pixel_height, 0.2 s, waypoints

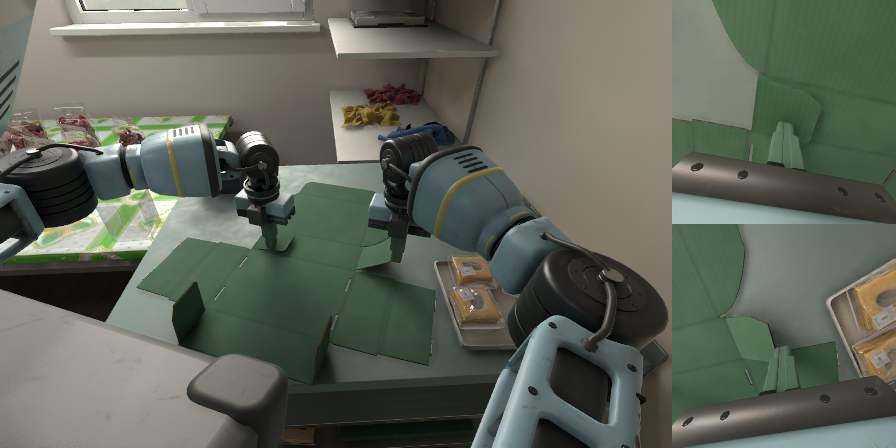R 116 448 487, 1 100 0, 95 -1 -30, 0. L -147 481 569, 0 100 0, 95 0 -31, 0. Base. Camera 503, 0 61 80, 100 1 0

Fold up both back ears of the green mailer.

R386246070500500501500 L271242017500500500500 B500500500
